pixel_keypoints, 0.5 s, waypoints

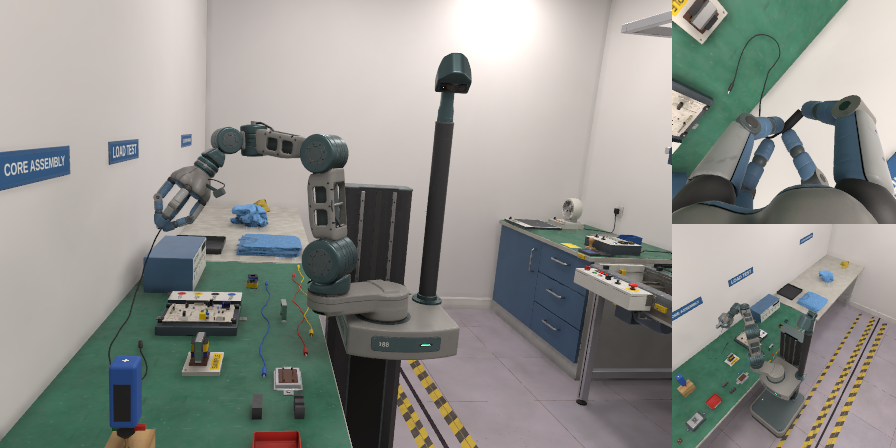R -430 -5 1240, -56 81 -19, -78 -59 -19, 3, tips 0 -13 159, 44 0 157, 0 9 157, -32 0 157. Base. Camera 607, 6 -98 -18

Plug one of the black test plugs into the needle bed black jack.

R366476576347529612342526609t500505498i500500500m500493496r500500500
